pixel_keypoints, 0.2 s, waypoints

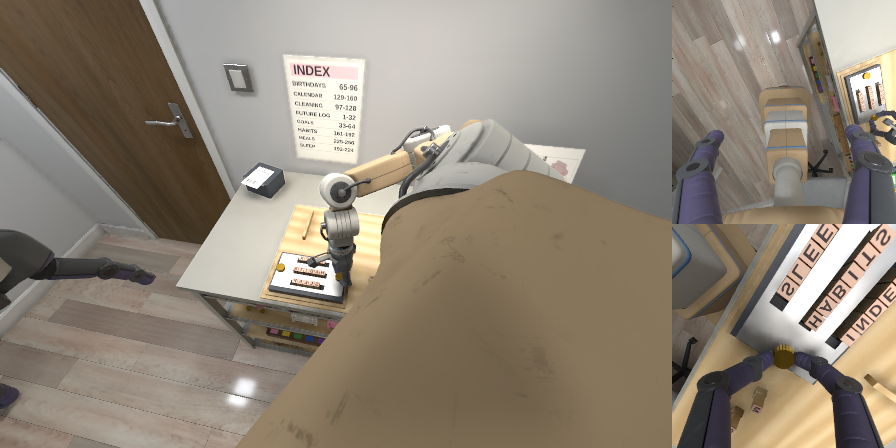R 11 148 705, 0 64 77, -39 -71 59, 19, tips 0 -19 145, 0 17 147. L -289 118 278, 0 64 77, 50 -66 56, 126, tips 0 75 146, 0 -74 147. Base. Head -60 50. Camera 698, 0 -64 -77

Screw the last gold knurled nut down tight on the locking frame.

R503541499504581505501570493t500507498i500487495 L132579500 B500500500 E501500
